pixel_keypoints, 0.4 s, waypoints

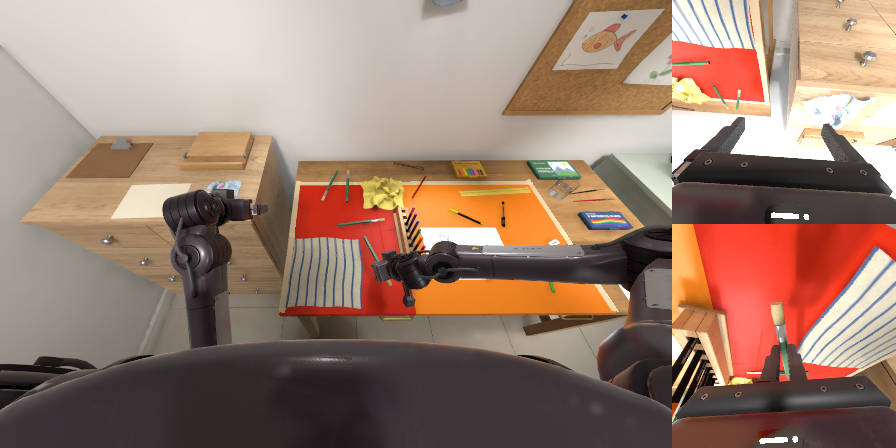R 145 130 727, -18 10 98, -93 29 -20, 11. L -250 -43 598, 0 -11 99, -100 -1 0, 110. Base. Head 0 56. Camera 1488, 0 -56 -83

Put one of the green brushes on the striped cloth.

R541543517523544505520551502 L383478500 B500500500 E499500
